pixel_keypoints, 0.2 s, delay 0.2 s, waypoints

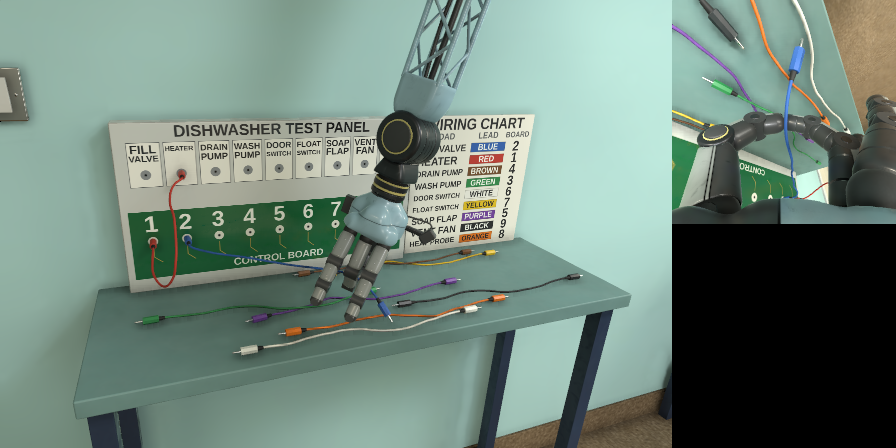R 29 109 844, -32 89 31, -30 21 -93, 0, tips 0 -11 159, 30 111 168, 0 8 162, -30 111 168. Camera 450, 3 -94 -34

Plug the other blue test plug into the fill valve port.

R542525512522603528515619494t500481500i500514490m500522499r500514489
